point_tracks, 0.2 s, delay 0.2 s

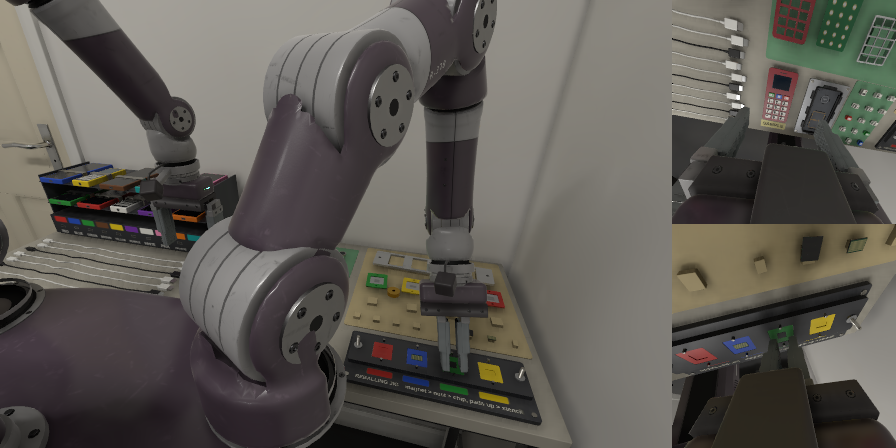R 183 212 494, 2 100 -4, 97 -3 -23, 15. L -271 31 605, -1 90 43, 98 10 -19, 94. Base. Camera 438, 1 -90 -44
0: (449.8, 281.9, 0.498)
1: (441.1, 358.9, 0.498)
2: (464.7, 360.4, 0.490)
10: (179.8, 178.5, 0.553)
11: (219.7, 242.6, 0.594)
12: (166.4, 235.8, 0.616)
base: (0.000, 0.000, 0.000)

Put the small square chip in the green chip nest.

0: (450.4, 279.5, 0.497)
1: (441.6, 356.8, 0.496)
2: (465.3, 358.2, 0.488)
10: (179.7, 178.5, 0.553)
11: (219.7, 242.6, 0.594)
12: (166.3, 235.8, 0.616)
